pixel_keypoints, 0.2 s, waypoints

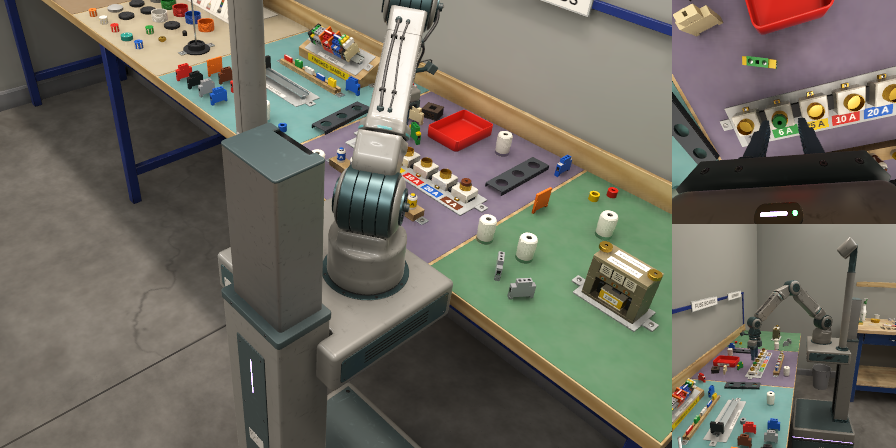R 154 -250 1754, -3 78 62, 52 54 -66, 40. Base. Camera 968, 3 -79 -62

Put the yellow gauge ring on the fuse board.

R585287485575344487586360485 B500500500
